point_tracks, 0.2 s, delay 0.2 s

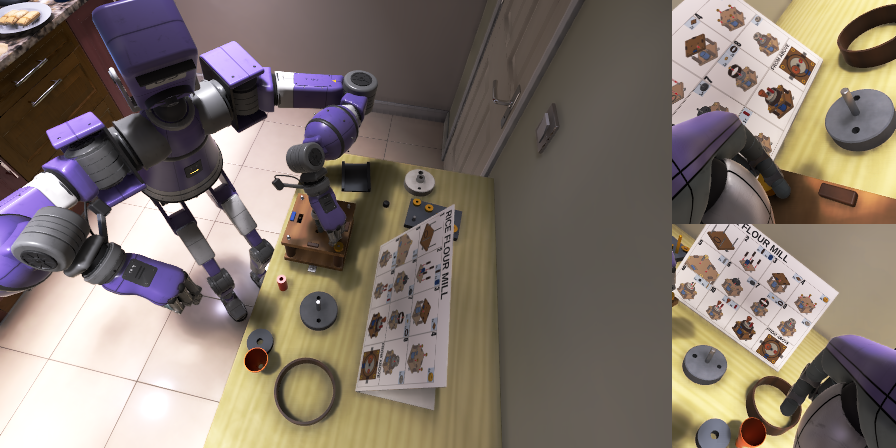R -285 132 656, -2 55 83, 98 16 -9, 28, tips 15 17 124, 15 76 125, 6 44 74, -10 40 66. L -24 32 952, -1 55 84, -58 -68 44, 22, tips 15 -19 124, 16 -69 125, 6 -44 74, -10 -40 66. Base. Camera 1786, 1 -55 -83
0: (151.3, 265.8, 0.556)
1: (165.9, 293.4, 0.658)
2: (190.8, 298.0, 0.654)
3: (0.015, 0.017, 0.124)
4: (0.015, 0.076, 0.125)
5: (0.006, 0.044, 0.074)
6: (-0.010, 0.040, 0.066)
10: (325.2, 208.7, 0.852)
11: (321.3, 229.7, 0.961)
12: (330.4, 240.7, 0.943)
13: (0.015, -0.019, 0.124)
14: (0.016, -0.069, 0.125)
15: (0.006, -0.044, 0.074)
16: (-0.010, -0.040, 0.066)
base: (0.000, 0.000, 0.000)

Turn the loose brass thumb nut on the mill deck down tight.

0: (151.6, 265.7, 0.556)
1: (166.1, 293.2, 0.658)
2: (191.1, 297.8, 0.654)
10: (328.4, 206.4, 0.856)
11: (323.6, 226.9, 0.967)
12: (333.8, 239.1, 0.946)
14: (0.014, -0.078, 0.126)
16: (-0.010, -0.040, 0.065)
